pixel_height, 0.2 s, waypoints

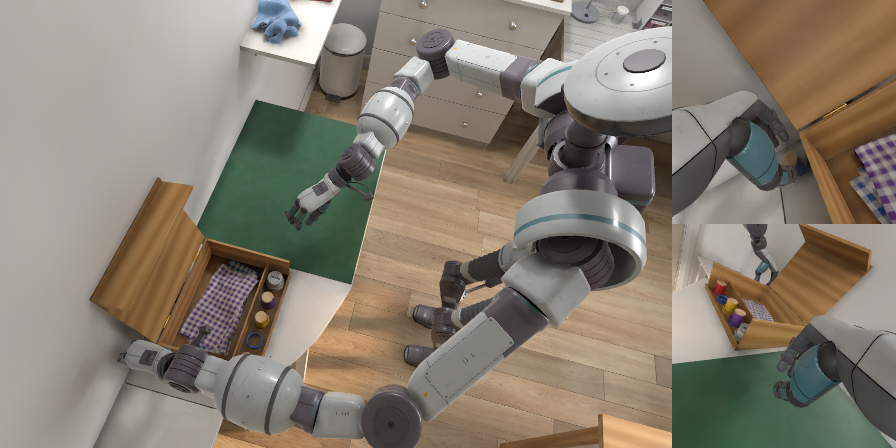R 10 1239 693, -25 96 -15, -85 -29 -45, 17, tips 22 39 153, 30 77 155, 5 76 155. L -366 1251 269, -15 99 4, 96 16 -23, 44, tips 21 -26 153, 30 -90 155, 6 -90 155. Base. Camera 1328, 8 87 49, 100 -9 0

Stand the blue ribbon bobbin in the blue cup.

R303221089500500500499t500500500i500500500m500500500 L152362065500500500500t500500500i500500500m500500500 B500500500
